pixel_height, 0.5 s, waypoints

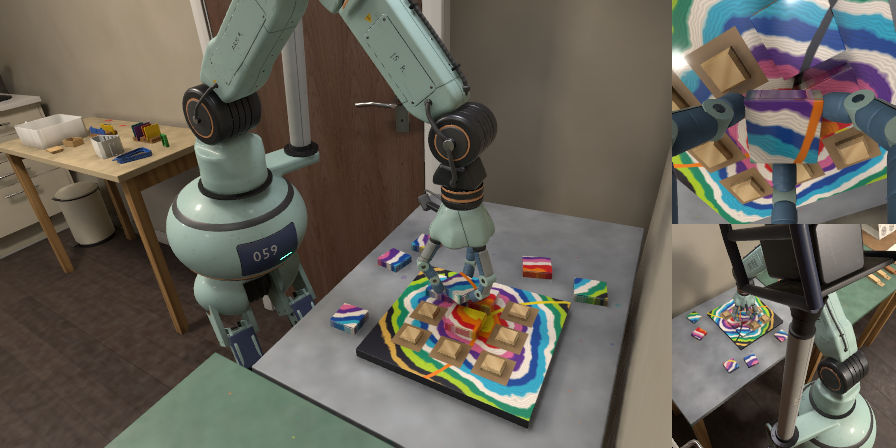R 153 450 584, 1 100 0, 100 -1 -5, 51, tips 0 -35 147, 30 17 147, -27 16 146. Base. Camera 525, -5 48 88, 99 11 0

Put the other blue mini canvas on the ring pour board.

R455315070500588500485t500505498i495495499m503499499 B500500500
